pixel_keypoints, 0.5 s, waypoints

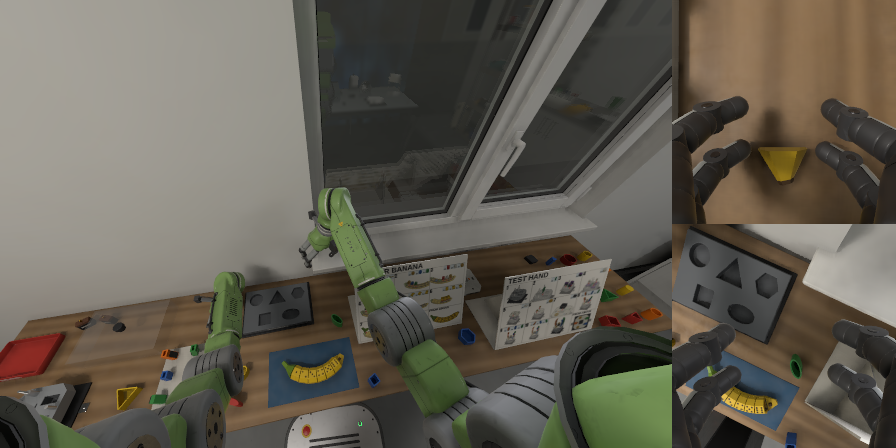R -60 104 747, -23 61 76, 80 -33 50, 69, tips 18 -42 147, 18 43 147, -18 42 146, -18 -43 146. L -470 358 885, -48 64 60, -12 -73 68, 51, tips 19 34 146, 18 -34 147, -18 -34 147, -18 34 147. Base. Camera 921, 0 -69 -73

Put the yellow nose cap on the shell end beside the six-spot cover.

R488514500469554496493536503t500500500i500501500m500500500r500500500 L387615506383623501380646510t500499500i500501500m500501500r500499500 B500500500
